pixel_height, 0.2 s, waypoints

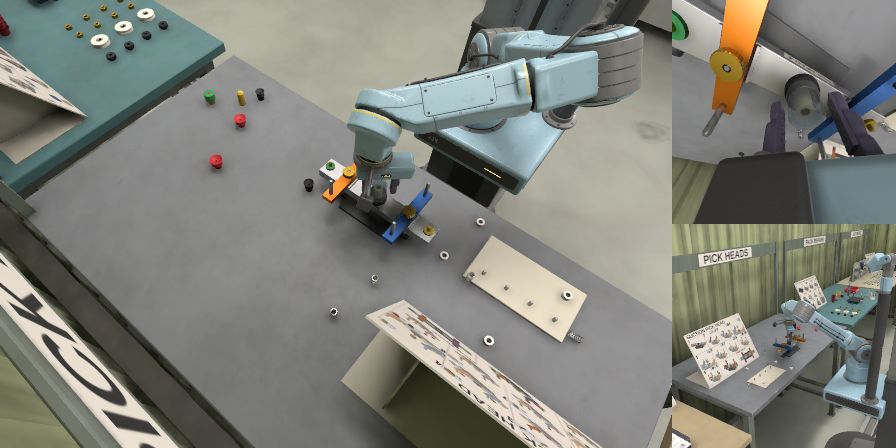R 70 679 480, -1 100 1, 100 0 4, 44. Base. Camera 775, 1 86 50, 100 -1 0

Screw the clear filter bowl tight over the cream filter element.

R369191098500447499500 B500500500
